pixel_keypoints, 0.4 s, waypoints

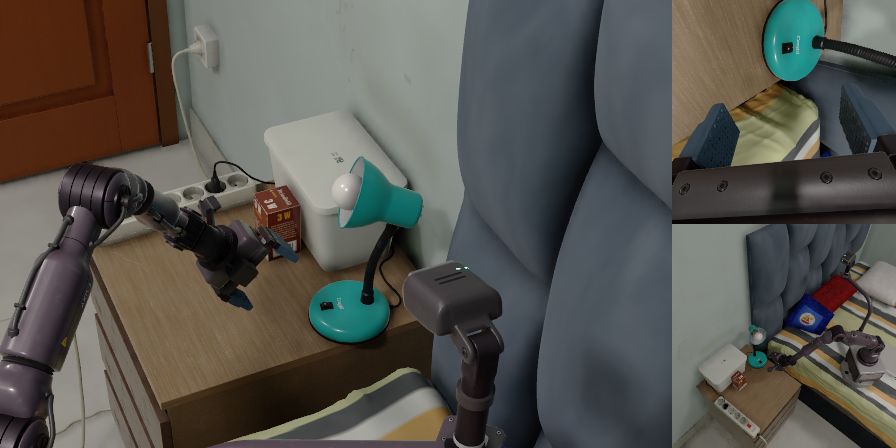R -110 79 1722, 59 40 70, 68 -71 -17, 94. Camera 1260, 2 -77 -64

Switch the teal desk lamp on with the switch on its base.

done
